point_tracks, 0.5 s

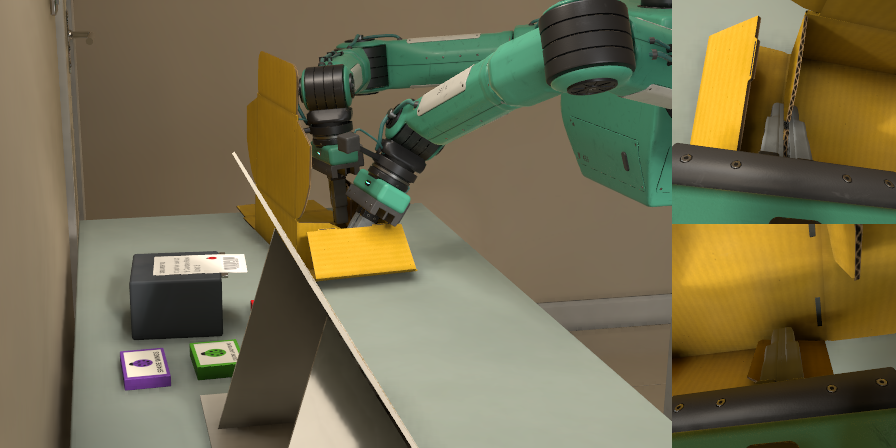R 7 -14 1822, 10 97 23, -30 -19 94, 0. L 11 43 1626, -51 86 6, -31 -25 92, 3. Base. Camera 495, 0 -96 -26
0: (331.8, 141.9, 1.795)
1: (341.4, 215.6, 1.813)
2: (337.6, 213.4, 1.831)
10: (385.0, 181.7, 1.618)
11: (340.4, 250.8, 1.637)
12: (345.4, 255.1, 1.616)
base: (0.000, 0.000, 0.000)

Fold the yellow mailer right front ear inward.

0: (326.1, 141.4, 1.799)
1: (335.8, 215.0, 1.817)
2: (332.0, 212.8, 1.836)
10: (386.0, 187.2, 1.621)
11: (340.3, 255.6, 1.636)
12: (344.6, 259.5, 1.618)
